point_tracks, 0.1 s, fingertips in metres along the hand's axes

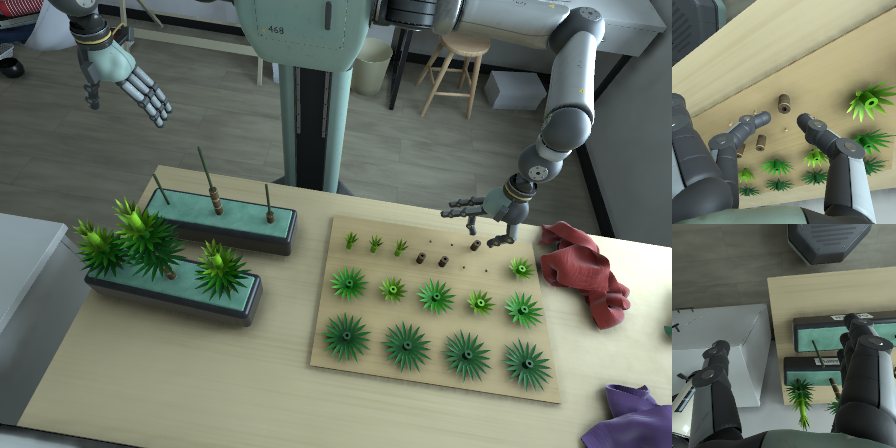R -434 -242 778, -8 55 83, 99 16 -1, 126, tips 0 -75 145, 23 74 147, 0 74 147, -23 74 147. L 355 28 898, -17 63 76, 77 57 -30, 30, tips 0 25 145, 23 -103 129, 0 -23 147, -23 -102 130. Base. Camera 805, 8 -54 -84
0: (101.7, 54.2, 0.678)
1: (93.0, 101.8, 0.779)
2: (161.5, 112.8, 0.777)
3 thumb: (0.000, -0.075, 0.145)
4 index: (0.023, 0.074, 0.147)
5 middle: (0.000, 0.074, 0.147)
6 ring: (-0.023, 0.074, 0.147)
10: (508.1, 201.3, 0.807)
11: (491.4, 240.8, 0.890)
12: (473.1, 228.8, 0.905)
13 thumb: (0.000, 0.025, 0.145)
14 index: (0.023, -0.103, 0.129)
15 middle: (0.000, -0.023, 0.147)
16 ring: (-0.023, -0.102, 0.130)
base: (0.000, 0.000, 0.000)

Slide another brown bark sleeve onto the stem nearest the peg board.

0: (101.7, 54.2, 0.678)
1: (92.9, 101.8, 0.779)
2: (161.5, 112.8, 0.777)
10: (507.6, 201.8, 0.808)
11: (490.9, 241.2, 0.891)
12: (472.7, 229.3, 0.906)
